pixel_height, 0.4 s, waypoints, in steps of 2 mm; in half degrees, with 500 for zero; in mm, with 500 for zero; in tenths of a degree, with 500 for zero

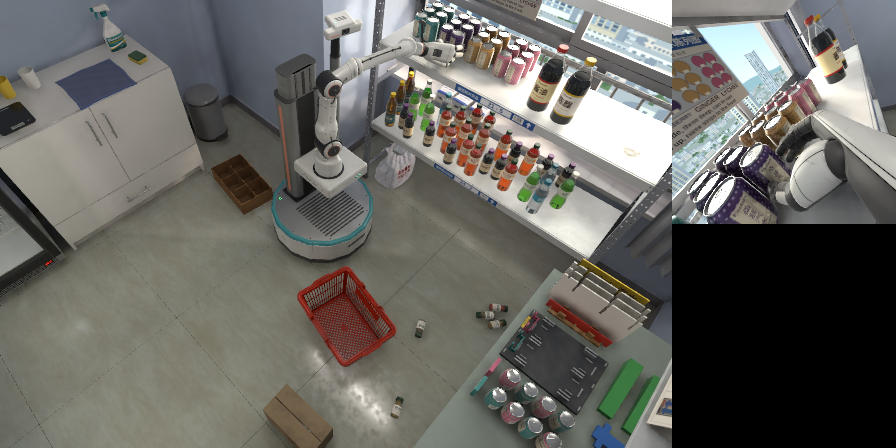R 586 1194 1960, 54 35 77, 82 1 -57, 45, tips 22 33 177, 34 99 178, 9 99 178, -14 57 94, -30 56 84. Base. Camera 2333, 0 81 59, 100 -1 0

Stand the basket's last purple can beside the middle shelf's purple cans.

R453044570500500500499t500502499i499500500m500500500r500499500l501500500 B500500500
